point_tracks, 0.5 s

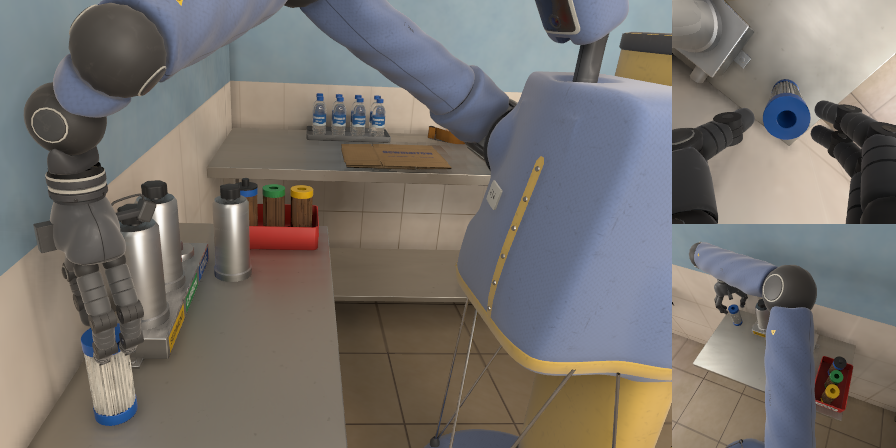R -296 131 630, -4 92 39, 68 31 -67, 65, tips 0 -45 176, 15 43 178, -15 43 178. Base. Camera 511, 5 -92 -39
0: (86.3, 240.4, 0.583)
1: (89.0, 312.0, 0.658)
2: (113.5, 342.5, 0.601)
3: (0.000, -0.045, 0.176)
4: (0.015, 0.043, 0.178)
5: (-0.015, 0.043, 0.178)
base: (0.000, 0.000, 0.000)

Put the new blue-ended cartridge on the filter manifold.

0: (87.9, 246.1, 0.586)
1: (94.9, 322.7, 0.649)
2: (109.4, 340.9, 0.616)
3: (0.000, -0.027, 0.175)
4: (0.015, 0.028, 0.177)
5: (-0.015, 0.028, 0.177)
